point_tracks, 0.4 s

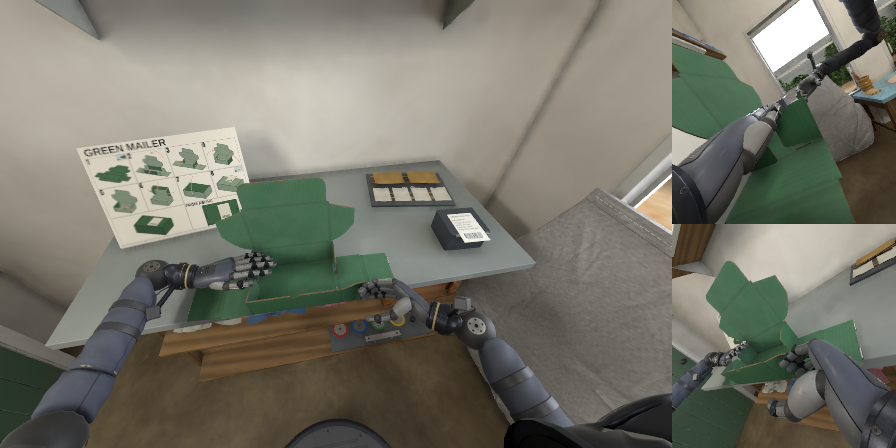R 72 185 567, -96 29 7, -16 -70 70, 51, tips 16 13 124, 21 79 125, 4 79 125, -13 80 122, -27 82 109. L -227 178 646, 62 55 57, -77 57 28, 28, tips 48 -105 74, 26 -144 97, 4 -153 102, -18 -145 98, -40 -124 84. Base. Camera 1427, 0 -71 -70
0: (416.5, 288.9, 0.558)
1: (369.9, 317.3, 0.543)
2: (362.5, 289.1, 0.592)
3: (0.016, 0.013, 0.124)
4: (0.021, 0.079, 0.125)
5: (0.004, 0.079, 0.125)
6: (-0.013, 0.080, 0.122)
7: (-0.027, 0.082, 0.109)
10: (208.5, 270.1, 0.578)
11: (243.6, 294.4, 0.653)
12: (255.8, 285.4, 0.639)
13: (0.048, -0.105, 0.074)
14: (0.026, -0.144, 0.097)
15: (0.004, -0.153, 0.102)
16: (-0.018, -0.145, 0.098)
17: (-0.040, -0.124, 0.084)
base: (0.000, 0.000, 0.000)

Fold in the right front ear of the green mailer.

0: (390.5, 274.8, 0.586)
1: (345.0, 298.9, 0.575)
2: (340.8, 277.9, 0.616)
3: (0.015, 0.020, 0.124)
4: (0.021, 0.071, 0.125)
5: (0.004, 0.073, 0.125)
6: (-0.013, 0.072, 0.122)
7: (-0.027, 0.075, 0.109)
10: (213.0, 275.4, 0.594)
11: (243.7, 301.7, 0.667)
12: (259.2, 291.0, 0.652)
13: (0.065, -0.094, 0.080)
14: (0.027, -0.143, 0.097)
16: (-0.018, -0.145, 0.097)
17: (-0.044, -0.114, 0.093)
